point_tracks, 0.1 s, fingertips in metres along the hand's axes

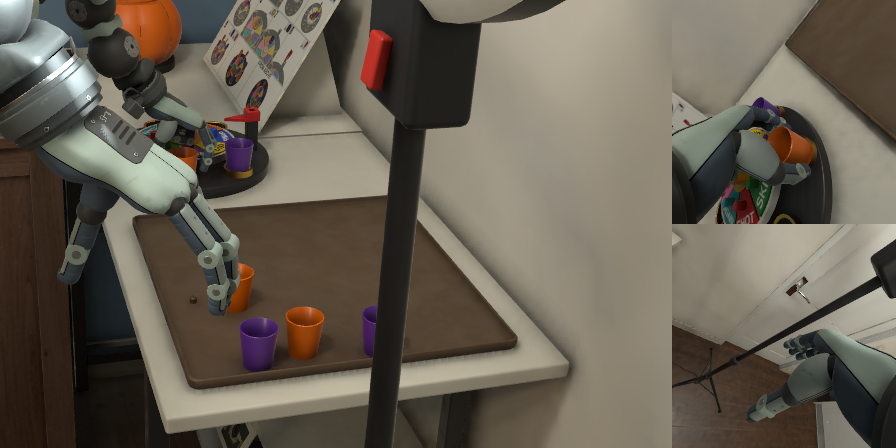R -121 34 708, -6 90 44, 99 10 -6, 81, tips 13 -10 103, 18 89 104, 3 90 105, -11 90 102. L -227 -87 1643, -6 90 43, -90 14 -41, 47, tips 12 -10 104, 20 -69 105, 5 -70 105, -8 -35 50. Base. Camera 707, 6 -90 -44
0: (143.1, 99.1, 0.655)
1: (68.2, 268.5, 0.711)
2: (223.1, 284.6, 0.705)
3 thumb: (0.013, -0.010, 0.103)
4 index: (0.018, 0.089, 0.104)
5 middle: (0.003, 0.090, 0.105)
6 ring: (-0.011, 0.090, 0.102)
10: (182.6, 87.0, 1.591)
11: (160.4, 166.6, 1.629)
12: (203.6, 161.5, 1.657)
13 thumb: (0.012, -0.010, 0.104)
14 index: (0.020, -0.069, 0.105)
15 middle: (0.005, -0.070, 0.105)
16 ring: (-0.008, -0.035, 0.050)
base: (0.000, 0.000, 0.000)

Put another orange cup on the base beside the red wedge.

0: (143.4, 99.1, 0.655)
1: (68.4, 268.4, 0.711)
2: (223.3, 284.6, 0.705)
10: (182.5, 86.9, 1.591)
11: (159.7, 166.5, 1.629)
12: (204.2, 161.3, 1.657)
13 thumb: (0.013, -0.008, 0.104)
14 index: (0.020, -0.070, 0.105)
16 ring: (-0.008, -0.034, 0.055)
